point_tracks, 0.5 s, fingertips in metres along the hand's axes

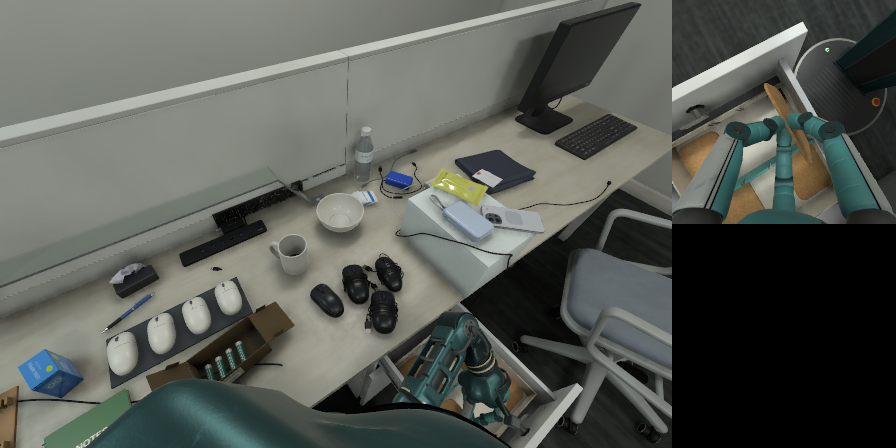R 312 448 656, -4 94 34, -91 -17 37, 1, tips 0 -7 152, 11 6 153, -6 3 152. Base. Head 41 49. Camera 1471, 0 -65 -76
0: (483.0, 379.3, 0.616)
1: (476.9, 421.1, 0.653)
2: (467.1, 417.3, 0.660)
3 thumb: (0.000, -0.007, 0.152)
4 index: (0.011, 0.006, 0.153)
5 middle: (-0.006, 0.003, 0.152)
base: (0.000, 0.000, 0.000)
head: (0.718, 0.858)

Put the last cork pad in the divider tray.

0: (480.0, 378.7, 0.621)
1: (475.9, 421.1, 0.656)
2: (466.3, 417.6, 0.663)
3 thumb: (0.000, 0.002, 0.147)
4 index: (-0.006, -0.003, 0.143)
5 middle: (0.006, -0.004, 0.144)
base: (0.000, 0.000, -0.001)
